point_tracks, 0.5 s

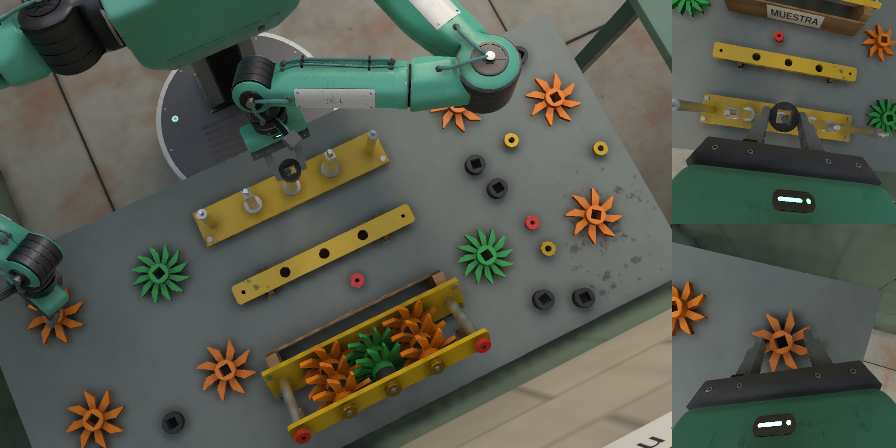R -587 173 1283, -31 53 79, -78 -62 10, 57. L -88 -106 1222, 21 59 78, -91 42 -7, 40. Base. Camera 1367, 1 -17 -99
0: (36.2, 282.6, 1.188)
1: (53.3, 322.6, 1.279)
2: (25.0, 298.2, 1.287)
10: (270.0, 121.6, 1.129)
11: (273.7, 173.6, 1.220)
12: (302.9, 160.5, 1.224)
base: (0.000, 0.000, 0.000)

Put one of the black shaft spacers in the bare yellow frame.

0: (36.2, 282.7, 1.189)
1: (53.3, 322.6, 1.279)
2: (25.2, 298.4, 1.287)
10: (267.0, 121.4, 1.139)
11: (273.6, 172.0, 1.230)
12: (297.8, 160.9, 1.234)
